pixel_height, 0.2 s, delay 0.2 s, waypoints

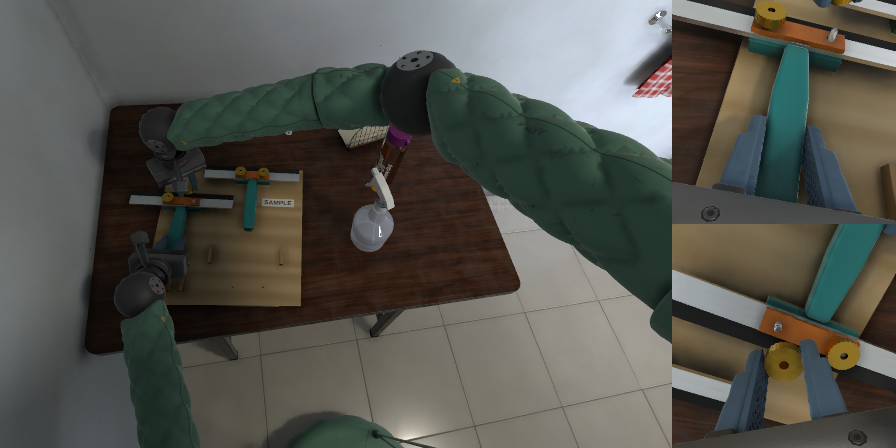R -266 827 517, 0 100 0, -81 0 -58, 26. L -287 877 396, 0 58 82, 100 0 0, 28. Base. Camera 906, 11 88 47, 99 -12 0

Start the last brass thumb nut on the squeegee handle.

R187189076500501499475 L172240029500500500472 B500500500
